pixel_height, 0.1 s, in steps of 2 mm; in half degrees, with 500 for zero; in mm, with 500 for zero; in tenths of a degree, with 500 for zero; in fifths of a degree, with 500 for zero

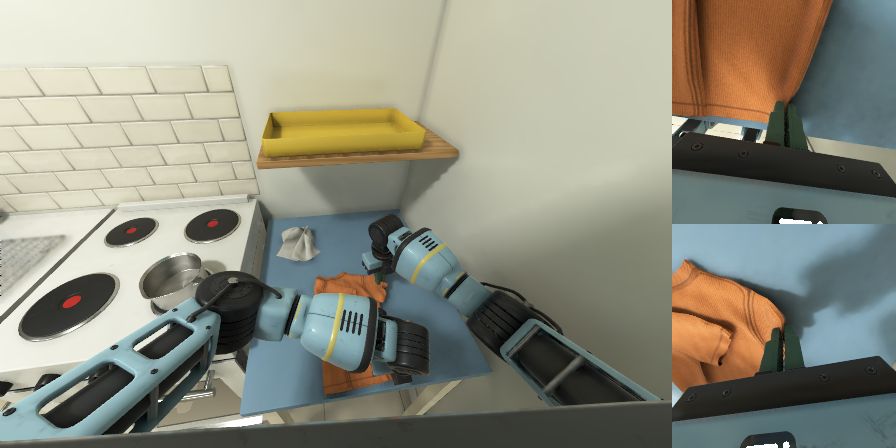R 141 603 437, 4 100 -3, 94 -3 34, 5. L 131 619 198, 3 98 19, 99 -5 14, 3. Base. Head -3 40. Camera 1448, 0 64 76, 100 0 0

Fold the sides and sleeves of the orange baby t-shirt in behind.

R376276429502506498502 L387363418500500497497 B500500500
